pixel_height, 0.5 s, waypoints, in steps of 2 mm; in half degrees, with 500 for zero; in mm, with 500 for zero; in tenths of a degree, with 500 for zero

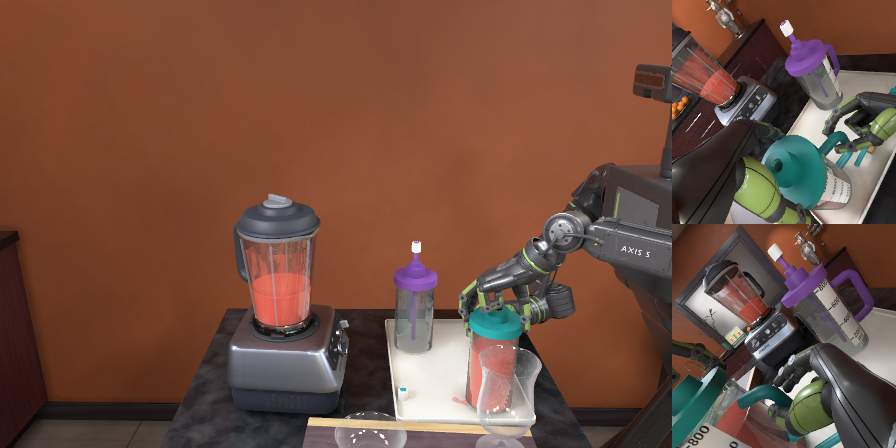R 296 576 1005, -52 17 -83, -85 -1 53, 21, tips 16 28 125, 24 64 125, 6 65 126, -10 40 66, -21 39 59. L 293 497 919, 0 100 0, 87 0 -49, 91, tips 17 5 125, 24 -102 125, 6 -101 125, -10 -43 56, -22 -42 51. Base. Camera 1604, 0 31 95, 100 1 0

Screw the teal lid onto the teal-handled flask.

R483333514500500500497t499503500i500500500m500501500r500500500l499500500 L496319553500606499485t496483502i500511503m500510501r500500500l501500500 B500500500
